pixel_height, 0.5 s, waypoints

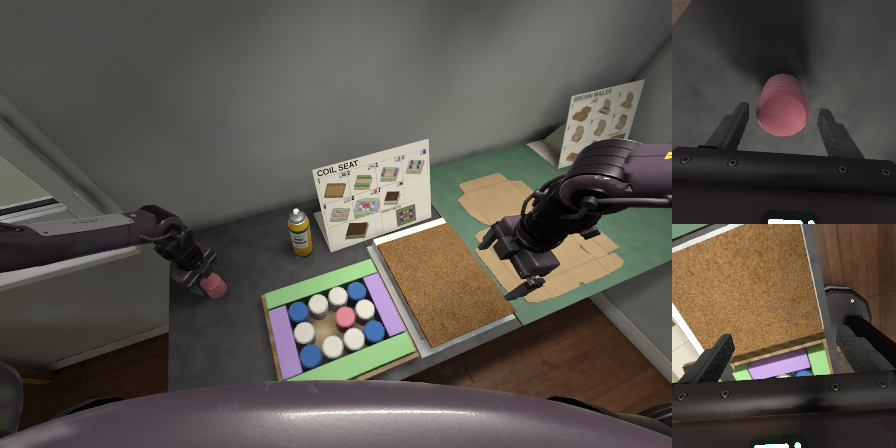R 349 515 255, 0 100 0, 13 0 -99, 110. L -382 737 330, 0 100 0, 42 0 91, 74. Base. Head 0 54. Camera 817, 0 81 59, 100 0 0

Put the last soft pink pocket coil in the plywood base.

R497268303 L209279078500500500477 B500500500
